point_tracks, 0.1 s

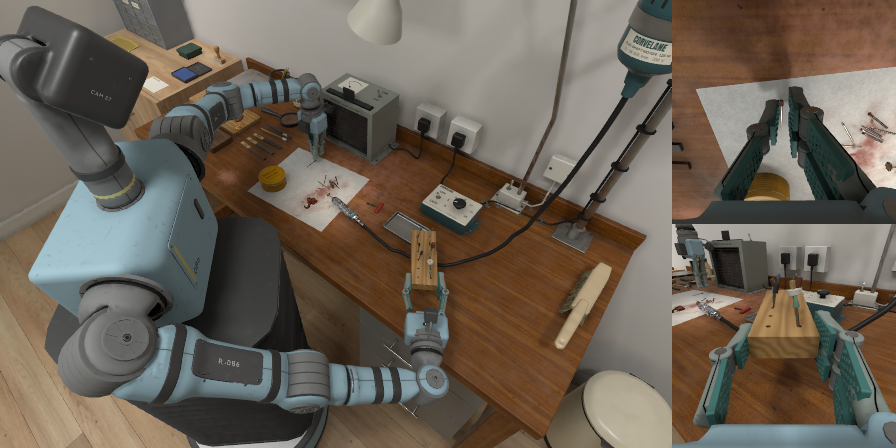R 201 133 856, 13 -72 68, 99 7 -12, 58. L -67 -244 1249, 5 64 77, 74 49 -46, 8. Camera 846, -5 -64 -77
0: (424.8, 329.4, 0.774)
1: (405.9, 279.9, 0.860)
2: (440.5, 282.8, 0.851)
10: (311.5, 119.2, 1.157)
11: (317.9, 151.6, 1.243)
12: (311.8, 148.2, 1.256)

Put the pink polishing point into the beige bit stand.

0: (424.7, 329.5, 0.774)
1: (408.0, 280.0, 0.859)
2: (438.3, 282.6, 0.851)
10: (311.2, 119.7, 1.160)
11: (317.8, 152.0, 1.245)
12: (311.5, 148.5, 1.258)
